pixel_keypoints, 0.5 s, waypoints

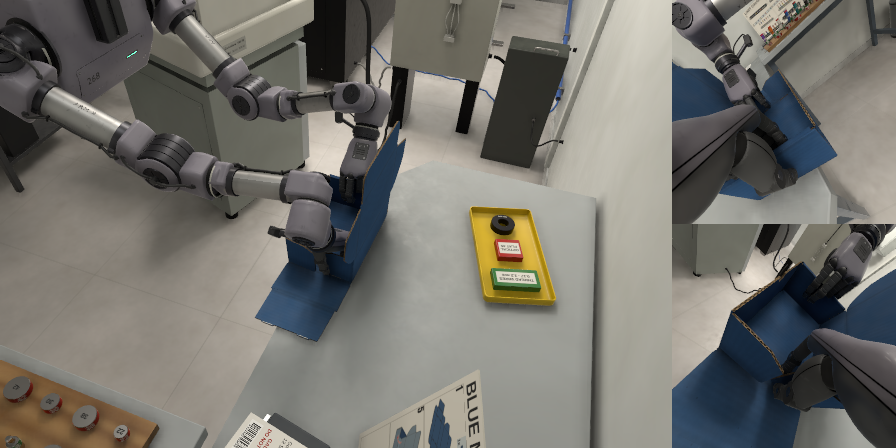R -17 98 1132, 3 81 59, 41 -54 73, 23, tips 17 41 123, 21 53 125, 5 104 122, -14 81 122, -32 66 111. L 38 -77 1267, 1 74 67, 34 -63 70, 21, tips 15 -28 124, 22 -65 125, 5 -65 125, -11 -40 62, -27 -37 59. Base. Camera 1695, 1 -70 -71

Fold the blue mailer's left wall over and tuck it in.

R487501513485572515490562506t503522489i499482492m500509500r500500500l500500500 L518395502521441511510466498t500515500i501484500m500484500r500498514l500499500 B500500500
